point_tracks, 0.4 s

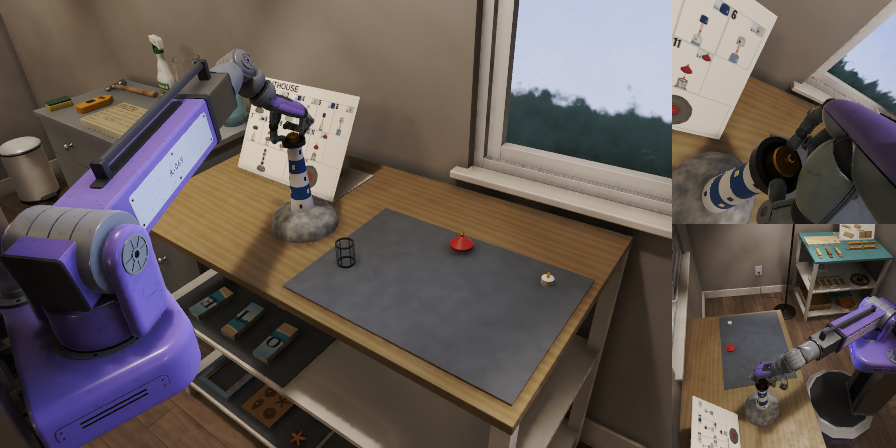R -104 -203 1288, 8 84 53, 91 -28 30, 15, tips 17 22 105, 17 72 105, 7 32 72, -8 28 66, -17 30 57. Camera 1565, -9 -84 -54
0: (285.9, 91.8, 1.224)
1: (285.6, 141.5, 1.282)
2: (299.1, 138.2, 1.293)
3: (0.017, 0.022, 0.105)
4: (0.017, 0.072, 0.105)
5: (0.007, 0.032, 0.072)
6: (-0.008, 0.028, 0.066)
7: (-0.017, 0.030, 0.057)

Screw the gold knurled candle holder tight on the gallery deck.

0: (286.6, 91.6, 1.225)
1: (290.2, 142.4, 1.276)
2: (296.3, 136.5, 1.303)
3: (0.017, 0.023, 0.105)
4: (0.017, 0.073, 0.106)
5: (0.007, 0.033, 0.076)
6: (-0.008, 0.029, 0.070)
7: (-0.018, 0.031, 0.061)
